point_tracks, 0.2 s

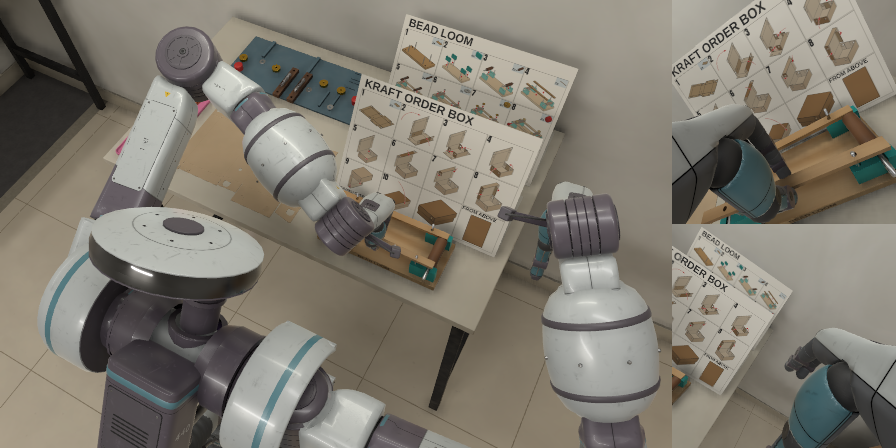R 374 24 1074, 4 53 85, 47 -76 45, 119, tips 21 -14 152, 30 130 154, 6 130 155. L 91 29 1354, 6 51 86, -37 81 -45, 2, tips 22 -42 153, 24 -72 155, 9 -56 79. Base. Camera 2068, -5 -53 -85
0: (569.5, 198.1, 0.972)
1: (537.1, 268.5, 1.043)
2: (562.0, 206.8, 1.105)
3: (0.021, -0.014, 0.152)
4: (0.030, 0.130, 0.154)
5: (0.006, 0.130, 0.155)
10: (376.4, 207.4, 1.251)
11: (374.6, 240.5, 1.349)
12: (378.0, 232.3, 1.359)
13: (0.022, -0.042, 0.153)
14: (0.024, -0.072, 0.155)
15: (0.009, -0.056, 0.079)
base: (0.000, 0.000, 0.000)

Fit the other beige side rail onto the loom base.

10: (376.3, 209.0, 1.256)
11: (374.7, 241.5, 1.355)
12: (377.8, 234.0, 1.364)
13: (0.024, -0.061, 0.147)
14: (0.027, -0.055, 0.148)
